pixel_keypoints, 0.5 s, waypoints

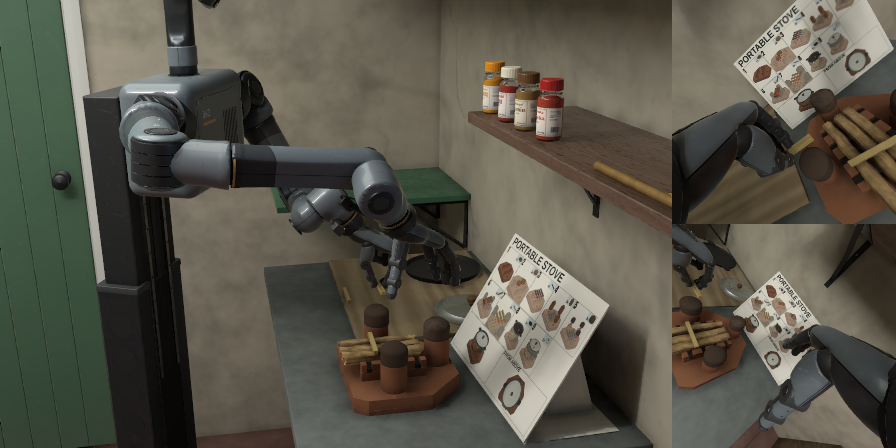R 144 105 1395, 3 95 31, 79 -21 57, 96, tips 17 -13 122, 29 106 123, 6 107 125, -18 107 121. L 97 126 1750, 3 95 31, -99 7 -12, 5, tips 16 -34 124, 24 -56 125, 6 -56 125, -13 -42 57. Base. Camera 845, -3 -95 -31

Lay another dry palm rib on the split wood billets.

R580491500555600500603575500t500500500i500500500m500500500r500500500 L551554450547634451555634450t502486496i500507498m500505497r500501501 B500500500
